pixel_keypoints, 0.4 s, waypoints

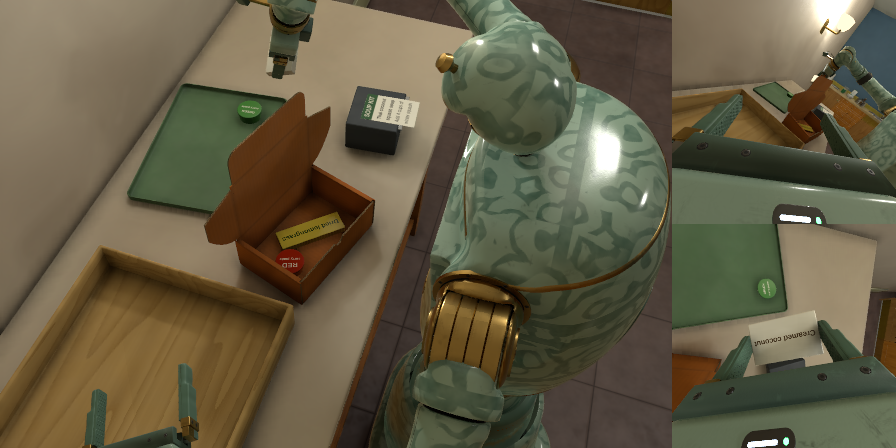R -105 -334 1257, -18 19 96, 11 -97 22, 90. L -247 209 835, -16 -76 63, 94 -30 -13, 110. Base. Camera 1071, 0 -58 -82

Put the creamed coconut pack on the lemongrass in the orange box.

R506243419486327426504251429 L304873500 B500500500
